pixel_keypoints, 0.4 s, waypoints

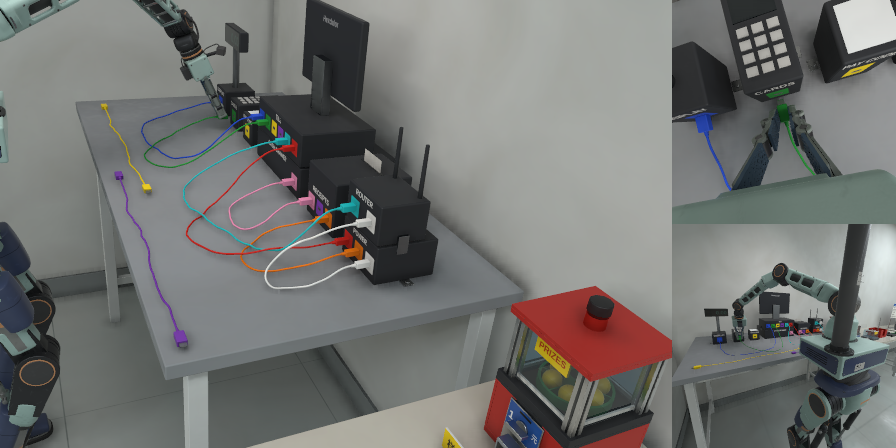R -355 -347 2004, 32 77 56, 39 43 -81, 17. Base. Camera 1547, 8 -89 -46

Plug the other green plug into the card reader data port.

R372277504388327500390330507 B500500500
